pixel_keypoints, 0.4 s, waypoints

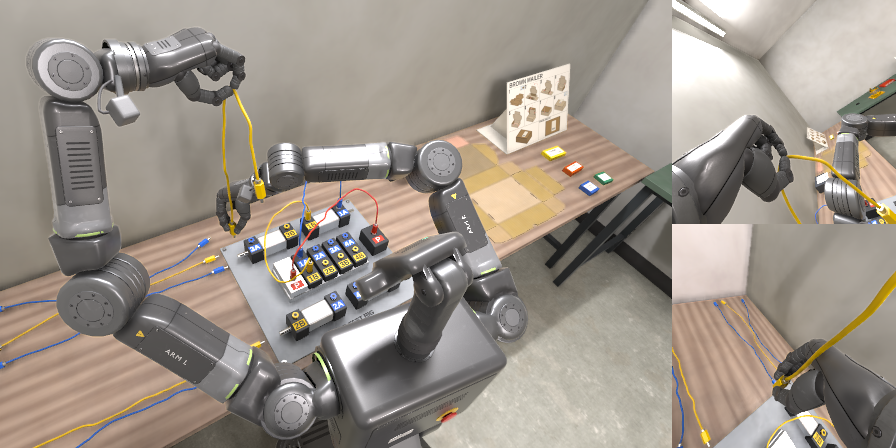R -236 5 911, -20 79 58, -88 -41 26, 8, tips 16 34 124, 24 56 125, 6 58 125, -10 40 60, -21 40 54. L -155 -208 617, 45 21 87, -66 73 17, 0, tips 18 -38 107, 19 -53 108, 7 -45 63, -10 -43 56, -22 -42 51. Base. Camera 1863, 10 -64 -76

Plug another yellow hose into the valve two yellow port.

R404435504404504506397498503t501513496i498494498m500494498r500501498l500501498 L345227505400306505408290506t501491494i502509494m500500501r499500501l500500500 B500500500
